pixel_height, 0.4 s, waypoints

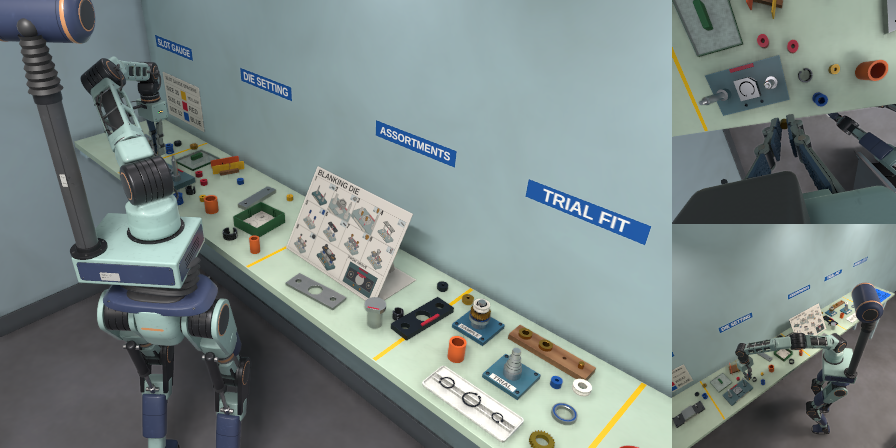R -638 911 1948, -1 100 0, 76 0 -65, 12. Base. Camera 1089, 0 53 85, 100 0 0

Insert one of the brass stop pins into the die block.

R158148178500500500488 B529534500
